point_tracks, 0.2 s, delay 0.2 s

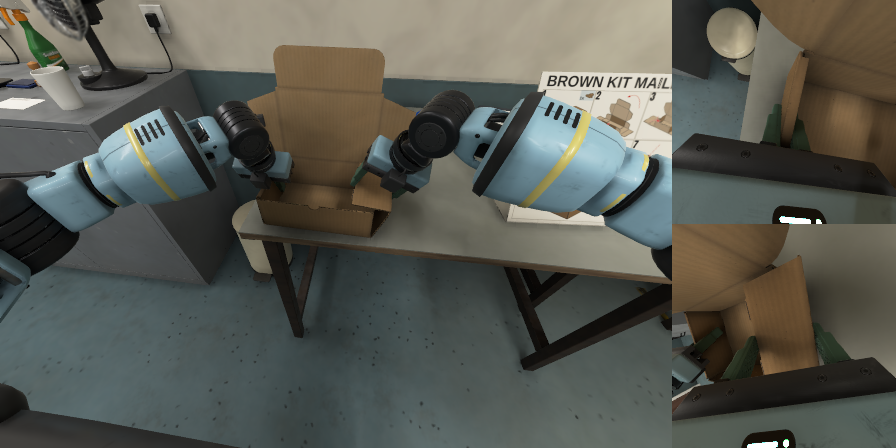R 79 -77 535, -33 29 90, 90 39 20, 73. L -142 -93 612, 7 29 95, 99 12 -11, 9. Base. Head 8 47. Camera 1214, 0 -68 -73
0: (403.9, 157.4, 0.427)
1: (352.4, 177.9, 0.525)
2: (390.3, 196.0, 0.544)
10: (259.5, 158.7, 0.497)
11: (282.7, 185.5, 0.610)
12: (271.2, 184.3, 0.613)
base: (0.000, 0.000, 0.000)
head: (0.133, 0.817)

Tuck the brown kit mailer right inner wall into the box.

0: (375.7, 164.9, 0.460)
1: (352.0, 194.7, 0.574)
2: (388.0, 198.7, 0.567)
10: (262.4, 161.3, 0.501)
11: (283.0, 187.7, 0.614)
12: (275.2, 186.9, 0.616)
